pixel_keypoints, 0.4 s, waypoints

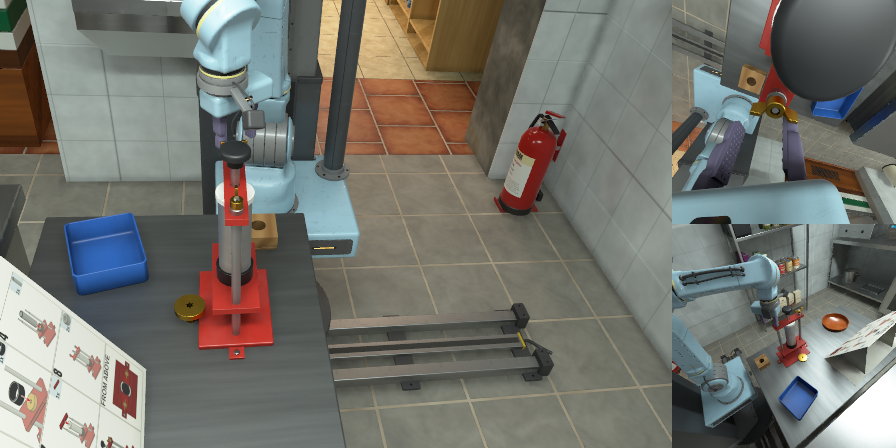R -166 -125 905, -10 75 65, -69 42 -59, 44. Camera 804, 11 -76 -65

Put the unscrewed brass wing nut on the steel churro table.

R403278478421380479384400481
